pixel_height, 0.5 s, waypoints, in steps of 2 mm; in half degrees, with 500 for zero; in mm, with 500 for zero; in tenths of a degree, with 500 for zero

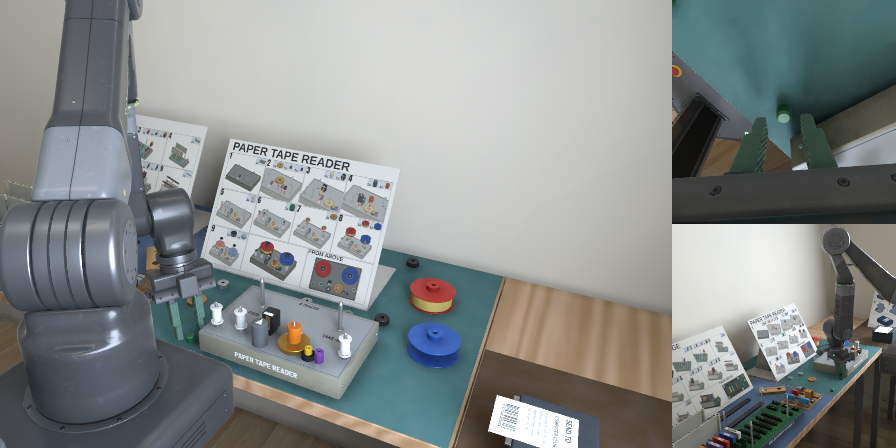R -247 617 819, 12 98 -17, 82 0 58, 31. Base. Camera 1389, 2 43 90, 100 -4 0

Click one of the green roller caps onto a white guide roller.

R189333379501500500469 B500500500
